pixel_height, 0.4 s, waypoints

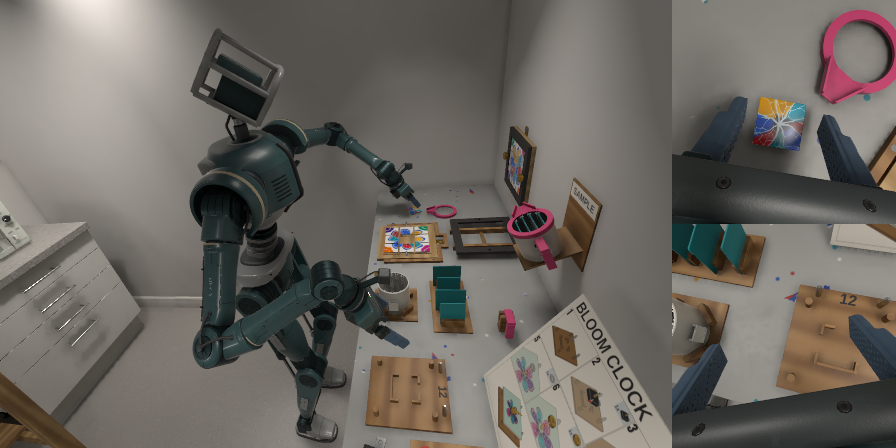R 29 589 514, 56 82 14, 25 0 -97, 110. L 217 700 1244, 51 84 17, 31 0 -95, 64. Base. Camera 751, -9 52 85, 99 16 0

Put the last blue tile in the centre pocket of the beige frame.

L413205028500497501497 B500500500
